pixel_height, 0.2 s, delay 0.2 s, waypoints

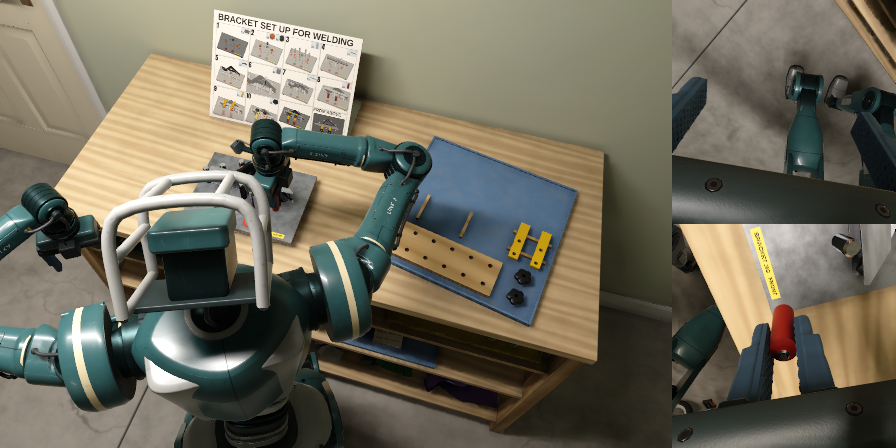R -131 1036 738, 0 100 -1, 32 0 95, 17. L -531 1044 581, 0 100 0, 96 0 29, 110. Base. Camera 1200, 1 84 54, 100 -1 0

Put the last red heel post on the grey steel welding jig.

R243201124501497501483 L086258156500500500500 B500500500
